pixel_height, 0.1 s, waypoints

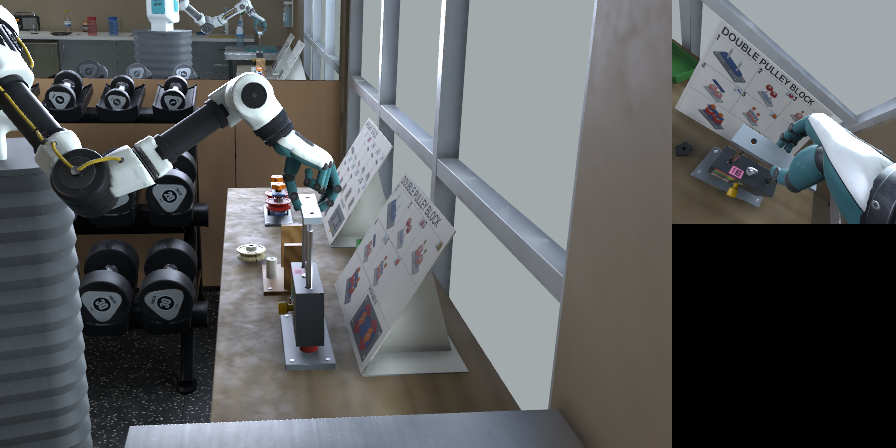R -37 385 1361, 1 100 1, 99 -1 11, 26, tips 15 25 124, 23 66 126, 7 66 125, -10 43 56, -22 42 51. Base. Camera 661, 1 30 95, 100 -2 0

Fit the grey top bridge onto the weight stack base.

R308204271501500500486t503525493i498486496m499489495r500500500l501499501 B500500500
